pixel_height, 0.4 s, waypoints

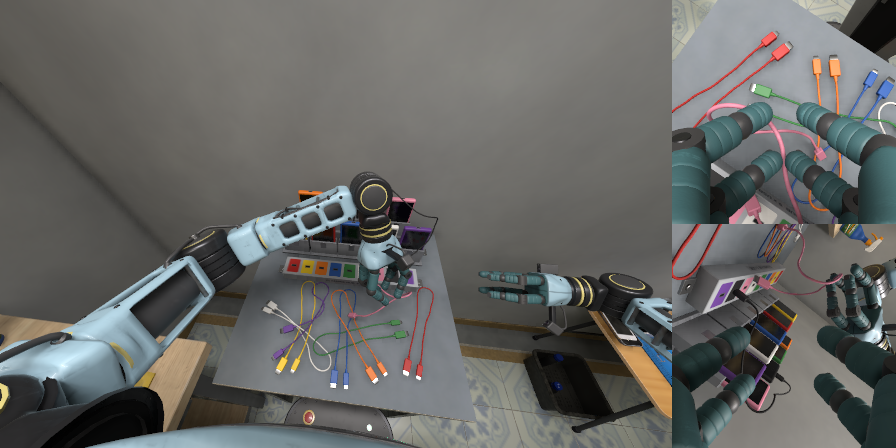R 349 471 237, -95 21 22, -29 -78 -55, 42, tips 19 -29 131, 19 29 131, -19 29 131, -19 -29 131. L 106 452 212, 21 88 -42, -89 0 -45, 14, tips 19 15 131, 19 -15 131, -19 -8 130, -19 9 130. Base. Camera 620, 0 75 67, 100 0 0

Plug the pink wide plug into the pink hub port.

R489283148i500500500m500500500r500499500 L419346087495495497499t500500500i500500500m500507497r500493497 B500500500
